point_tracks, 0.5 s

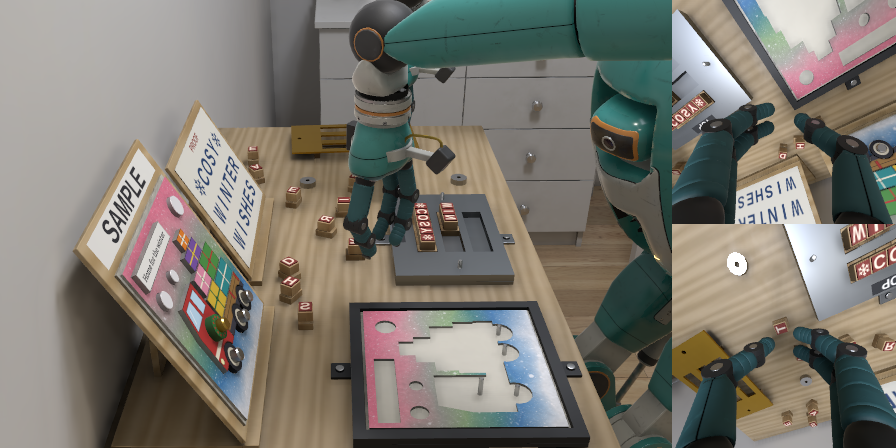R 93 -128 1204, 0 88 47, -38 44 -81, 20, tips 0 -19 146, 12 18 147, -12 18 147. L 49 15 904, 0 87 50, -58 41 -71, 21, tips 0 20 146, 12 -18 147, -12 -18 146. Base. Camera 1408, -1 -87 -49
0: (398.4, 62.5, 1.147)
1: (399.9, 134.7, 1.220)
2: (391.5, 143.8, 1.187)
3: (0.000, -0.019, 0.146)
4: (0.012, 0.018, 0.147)
5: (-0.012, 0.018, 0.147)
10: (380.7, 140.2, 0.844)
11: (367.8, 243.7, 0.889)
12: (387.3, 228.7, 0.918)
13: (0.000, 0.020, 0.146)
14: (0.012, -0.018, 0.147)
15: (-0.012, -0.018, 0.146)
base: (0.000, 0.000, 0.000)

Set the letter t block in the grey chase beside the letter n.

0: (395.7, 69.9, 1.159)
1: (398.2, 141.2, 1.231)
2: (388.3, 150.0, 1.199)
3: (0.000, -0.018, 0.146)
10: (380.6, 139.6, 0.844)
11: (367.6, 243.3, 0.889)
12: (387.1, 228.3, 0.918)
15: (-0.012, -0.019, 0.146)
